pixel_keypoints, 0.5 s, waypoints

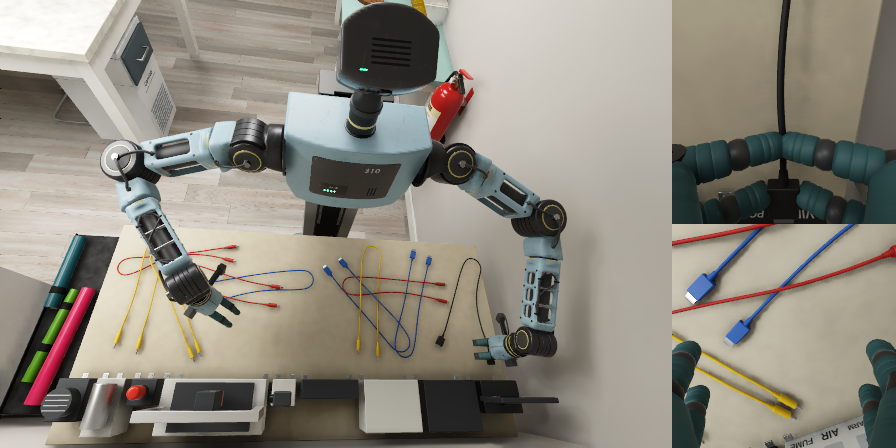R -339 226 835, -13 46 88, 89 44 -10, 112, tips 19 -66 131, 19 66 131, -19 66 131, -19 -66 131. L 464 394 946, -12 47 87, 99 6 11, 0, tips 19 4 107, 19 -6 107, -19 -15 107, -19 15 107. Base. Camera 984, 13 -45 -88

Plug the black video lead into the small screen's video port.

R365605500t500500500i500500500m500500500r500500500 L674689503653696502647696502t500492493i500514488m500517488r500484488 B500500500
